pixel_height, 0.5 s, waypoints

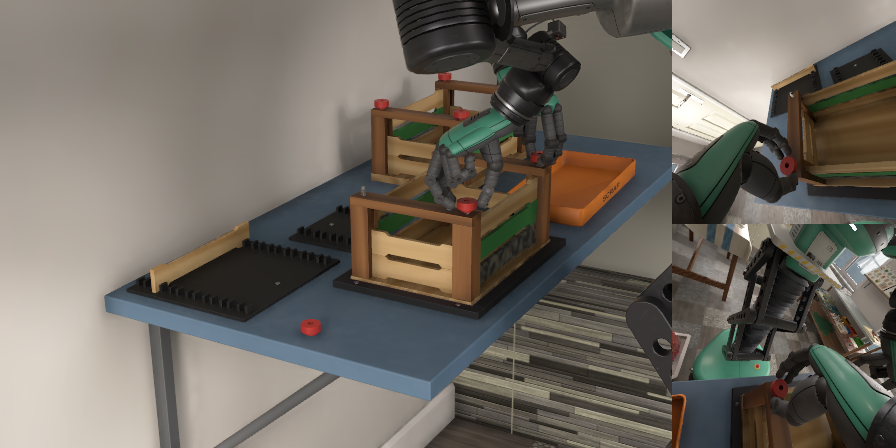R 299 508 1659, 2 100 0, 39 -1 -92, 28, tips 15 25 124, 25 67 125, 6 68 124, -10 42 57, -22 41 51. L 163 506 1451, 0 100 0, 99 0 -15, 28, tips 16 -24 124, 24 -67 124, 6 -68 125, -10 -43 56, -22 -41 51. Base. Camera 667, -1 35 94, 100 3 0

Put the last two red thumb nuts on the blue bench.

R538153158501619500508t500496501i499504501m501504501r500499506l500499507 L466198161499619500509t499503500i500496501m500496500r500502507l501502506 B500500500
